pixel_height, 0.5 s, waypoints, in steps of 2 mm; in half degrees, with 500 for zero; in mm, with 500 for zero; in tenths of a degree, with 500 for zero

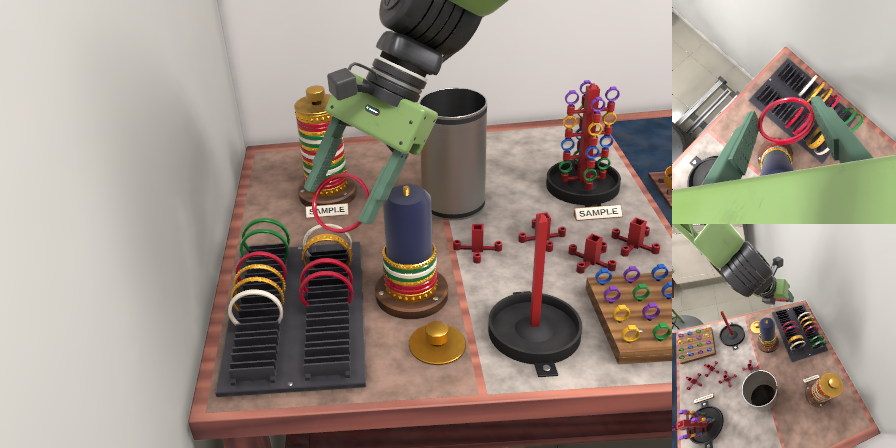R -42 460 713, -50 81 -31, -77 -25 59, 68. Base. Camera 1515, -6 57 82, 100 10 0

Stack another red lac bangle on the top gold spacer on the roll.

R383175529455529530496 B500500500
